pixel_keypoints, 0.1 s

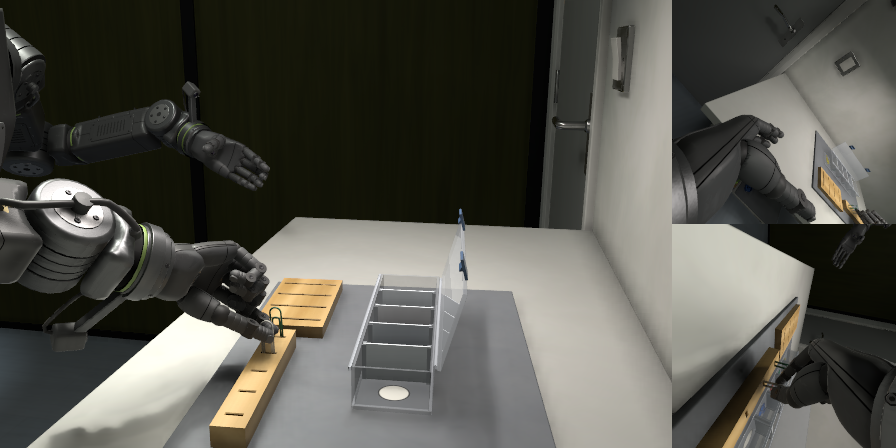R -67 97 635, 81 58 2, 15 -25 96, 0, tips 13 32 105, 14 47 106, 6 36 62, -8 34 56, -18 33 50. L -161 -103 1101, 27 32 -91, -87 -32 -37, 81, tips 13 10 103, 18 -89 104, 3 -89 105, -11 -90 102, -24 -88 86. Base. Camera 302, -1 -97 -25

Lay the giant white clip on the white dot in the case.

R323533498t500505500i500495499m500500500r500500500l500500500 L391379500370386500428419500 B500500500
